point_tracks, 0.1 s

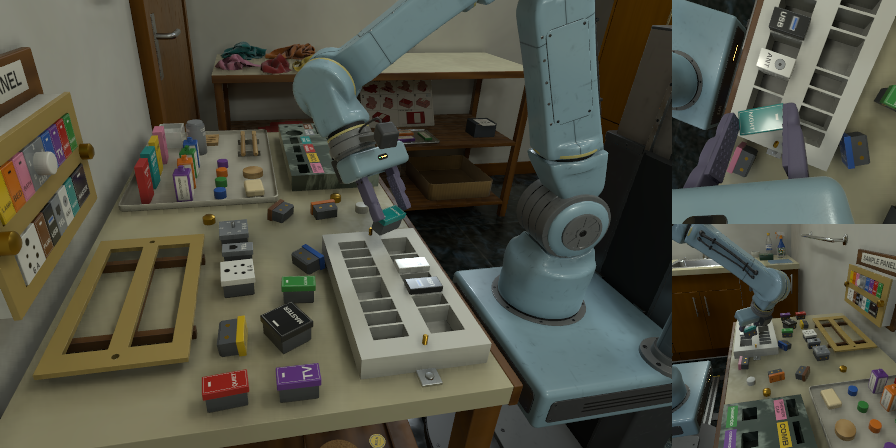R 61 -18 639, 37 93 0, -76 30 -58, 43. Camera 388, 2 -87 -48
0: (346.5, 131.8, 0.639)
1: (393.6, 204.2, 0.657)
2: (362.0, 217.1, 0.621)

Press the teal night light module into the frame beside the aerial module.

0: (361.0, 138.6, 0.658)
1: (402.3, 212.0, 0.640)
2: (368.6, 218.6, 0.621)
